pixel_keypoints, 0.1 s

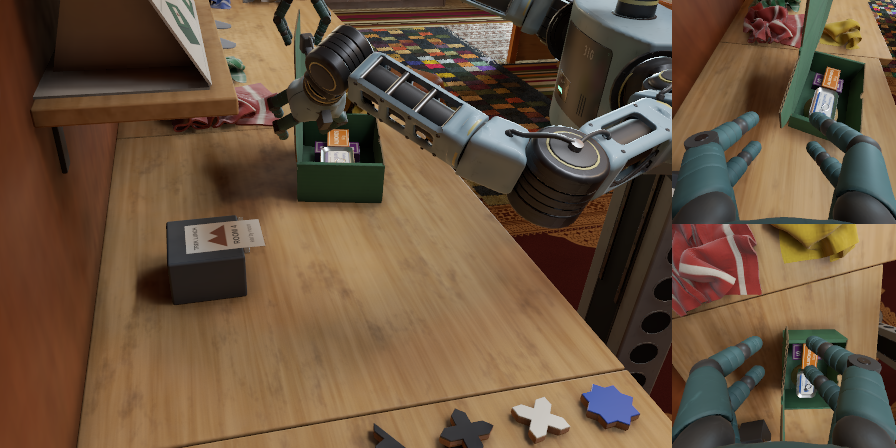R -70 -393 1304, -1 85 53, 100 0 1, 44, tips 19 -30 131, 19 31 131, -19 30 131, -19 -30 131. L -55 -168 1006, -27 19 94, 94 -18 30, 52, tips 19 34 131, 19 -34 131, -19 -34 131, -19 34 131. Base. Camera 1396, 3 -85 -53

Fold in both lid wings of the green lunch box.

R465153504449241504482241504t500500500i500500500m500500500r500500500 L476319552477355545440361547t500500500i500500500m500500500r500500500 B500500500
